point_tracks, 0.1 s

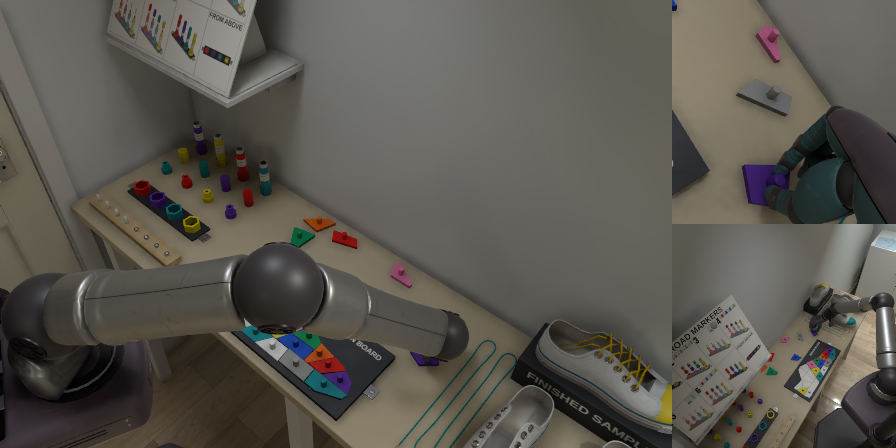R 180 245 1095, -1 73 69, 25 -66 70, 2, tips 15 33 125, 16 57 127, 7 43 74, -10 40 66, -21 39 60. Camera 955, 1 -72 -69
0: (435.1, 310.6, 1.012)
1: (426.4, 353.4, 1.087)
2: (427.9, 344.2, 1.102)
3: (0.015, 0.033, 0.125)
4: (0.016, 0.057, 0.127)
5: (0.007, 0.043, 0.074)
6: (-0.010, 0.040, 0.066)
7: (-0.021, 0.039, 0.060)

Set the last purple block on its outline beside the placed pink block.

0: (435.0, 310.3, 1.011)
1: (426.3, 352.8, 1.087)
2: (427.7, 344.3, 1.101)
3: (0.016, 0.038, 0.123)
4: (0.017, 0.051, 0.124)
5: (0.007, 0.043, 0.072)
6: (-0.010, 0.041, 0.064)
7: (-0.021, 0.039, 0.058)
